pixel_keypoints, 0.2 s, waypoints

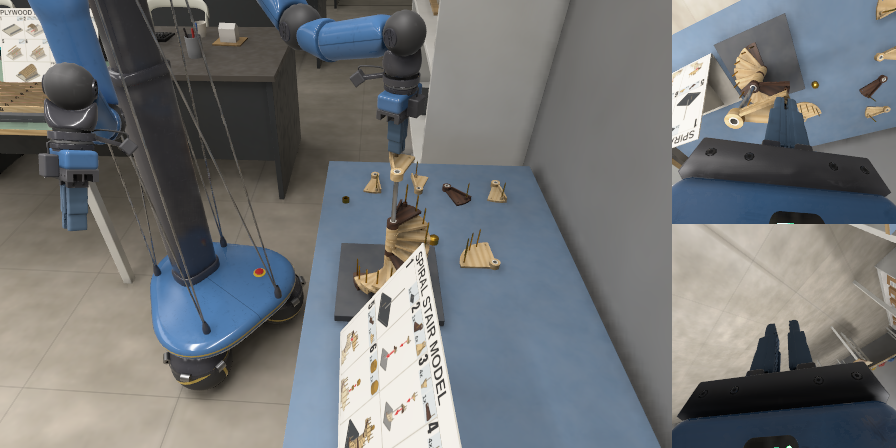R -445 -3 777, -7 98 17, 72 17 -67, 16. L 125 -162 941, 2 77 64, 56 -54 63, 3. Base. Camera 1544, -2 -77 -64

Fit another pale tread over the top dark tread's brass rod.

R238390500 L563301502561380499557385504 B500500500
